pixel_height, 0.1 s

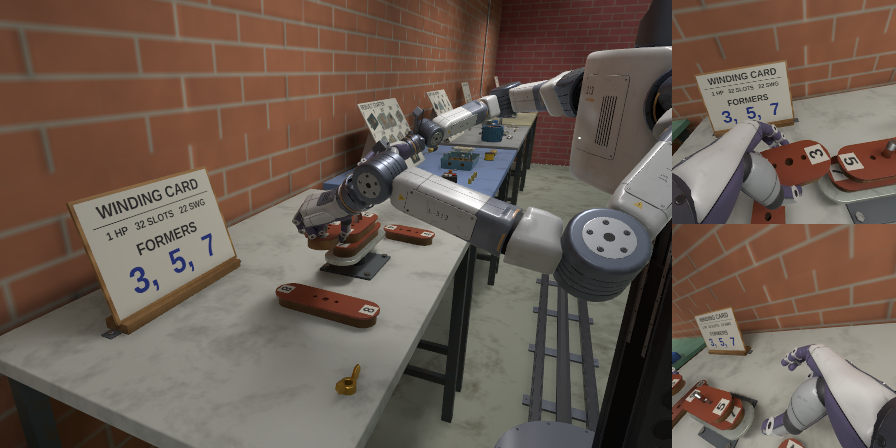R 114 277 1221, -32 57 -76, -92 0 39, 83, tips 15 -2 124, 23 95 126, 6 96 125, -10 40 66, -21 40 59. L -23 306 830, 1 86 52, 96 14 -25, 53, tips 15 -12 124, 24 -83 125, 6 -78 124, -10 -42 56, -22 -42 51. Base. Camera 449, 0 33 94, 100 0 0

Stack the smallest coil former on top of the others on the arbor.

R376174172t500500500i500501500m500500500r500500500l500500500 L334212169500506501485t502479497i498517498m500508498r500500500l500500500 B500500500
